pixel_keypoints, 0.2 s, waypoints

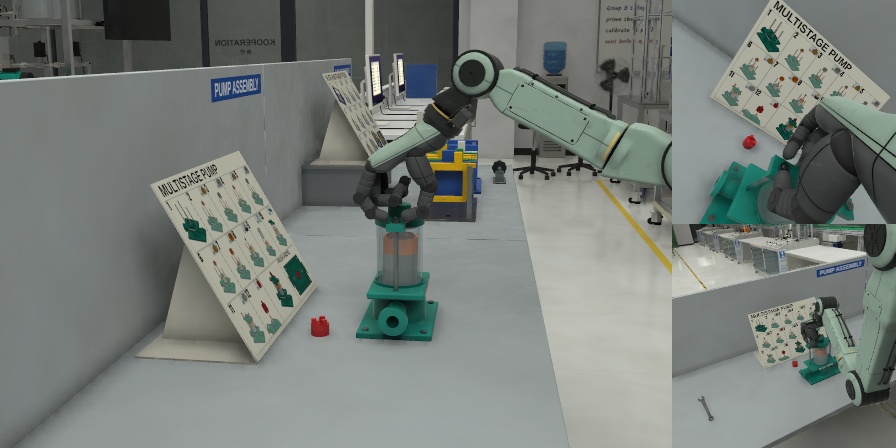R 94 -2 1349, 1 98 21, -97 -4 26, 7, tips 22 37 129, 24 75 131, 8 52 89, -13 48 79. Base. Camera 448, -1 -98 -20

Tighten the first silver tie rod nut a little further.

R557383500564497501551496498t500500500i500500500m500500500r500500501 B500500500
